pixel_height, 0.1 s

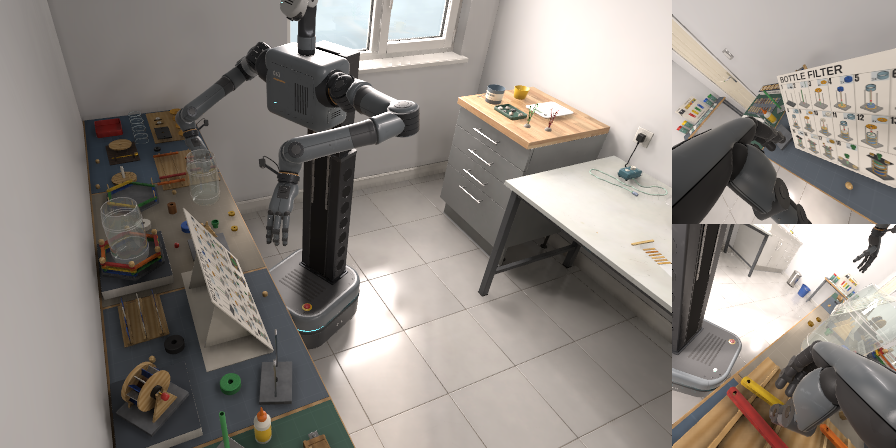R -517 1100 1811, -1 100 0, 58 1 -81, 20, tips 17 29 123, 25 65 125, 6 65 124, -13 40 67. L -121 871 1113, 1 100 0, 16 0 99, 96, tips 17 13 122, 29 -106 123, 6 -107 125, -18 -107 121. Base. Camera 1143, 3 61 80, 100 -6 0

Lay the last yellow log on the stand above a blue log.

R203166042500500500501t500499500i500500500m500500500r500500499 L277227272 B500500500
